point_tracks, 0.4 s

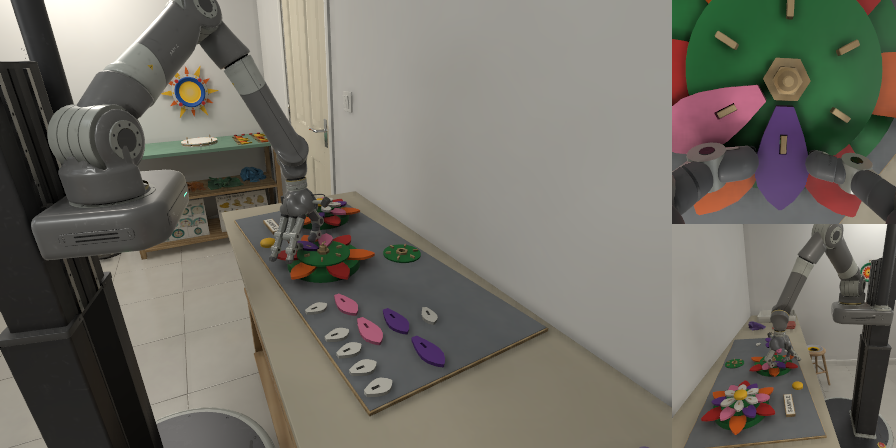R -90 64 1145, 12 95 30, -54 31 -78, 36, tips 0 -32 158, 30 114 165, 0 27 160, -30 114 166. Base. Camera 563, -3 -92 -39
0: (299.2, 205.8, 1.109)
1: (310.5, 240.9, 1.167)
2: (299.3, 247.6, 1.123)
3: (0.000, -0.032, 0.158)
4: (0.030, 0.114, 0.165)
5: (0.000, 0.027, 0.160)
6: (-0.030, 0.114, 0.166)
base: (0.000, 0.000, 0.000)

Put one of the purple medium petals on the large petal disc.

0: (299.2, 205.9, 1.109)
1: (311.3, 240.5, 1.170)
2: (298.3, 248.2, 1.120)
3: (0.000, -0.037, 0.158)
4: (0.030, 0.115, 0.165)
5: (0.000, 0.033, 0.160)
